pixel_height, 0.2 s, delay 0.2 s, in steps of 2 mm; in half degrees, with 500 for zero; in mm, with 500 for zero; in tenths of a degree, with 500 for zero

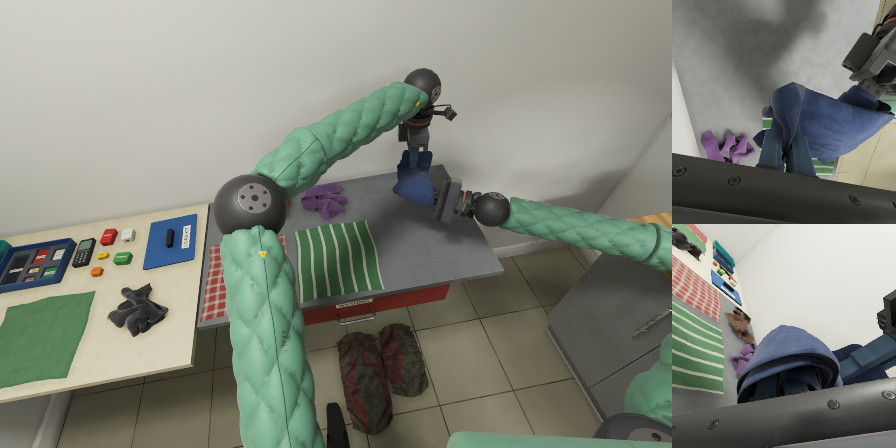R 153 655 670, -94 -5 33, 18 -91 38, 4. L 165 618 745, -1 100 -5, -3 -5 -100, 6. Base. Camera 1645, -6 75 65, 100 7 0

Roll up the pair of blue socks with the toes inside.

R410191494535502488496 L413163514498508499498 B500500500
